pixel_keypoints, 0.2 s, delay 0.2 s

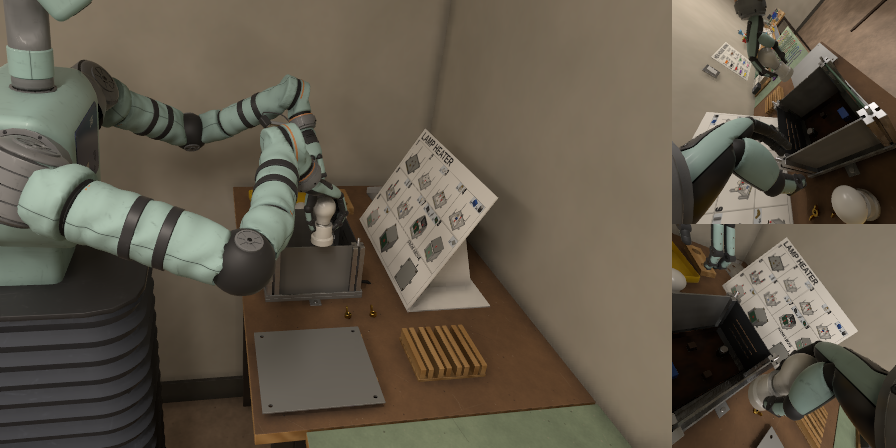R -25 3 1126, -7 89 46, 89 -15 43, 28, tips 13 18 104, 20 59 106, 6 58 105. L -59 -105 1343, 0 86 51, -54 -43 73, 36, tips 13 -15 105, 20 -64 106, 5 -64 105. Base. Camera 708, 8 -89 -46

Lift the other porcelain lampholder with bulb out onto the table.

R496476482484562484498556482t502521494i498488497m500491497 L488388447482454452496471446t500500500i500500500m500500500 B500500500
